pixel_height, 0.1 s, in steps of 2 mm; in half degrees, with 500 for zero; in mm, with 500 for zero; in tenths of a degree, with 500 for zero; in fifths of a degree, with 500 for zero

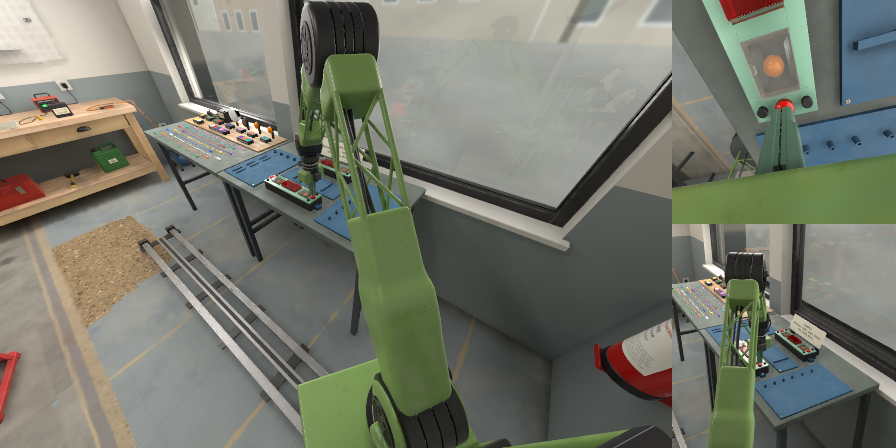R -106 591 849, 0 100 0, 62 0 78, 0. Base. Head -16 42. Camera 1474, 0 67 74, 100 0 0

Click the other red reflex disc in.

R312190455500500500501 B500500500
